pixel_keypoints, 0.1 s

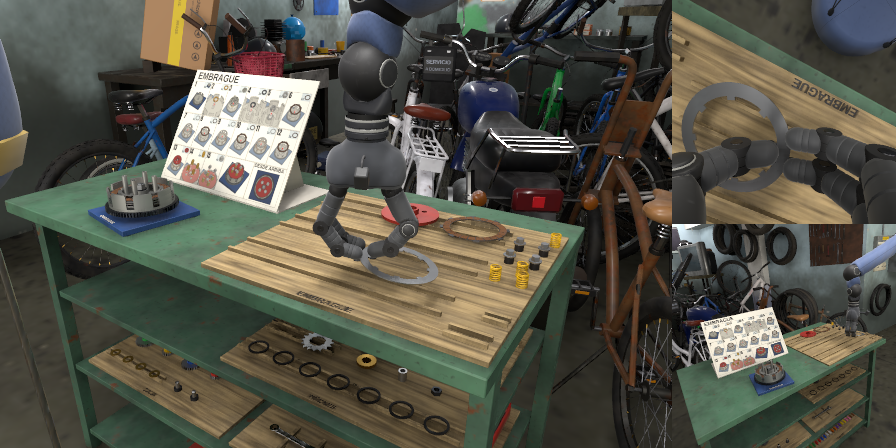R 42 46 783, 0 93 38, -98 -7 17, 4, tips 0 -17 159, 15 10 159, -15 10 159. Base. Camera 403, 0 -93 -37

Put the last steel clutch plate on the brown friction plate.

R499409521508522523495522520t500503498i500499500m500499500 B500500500
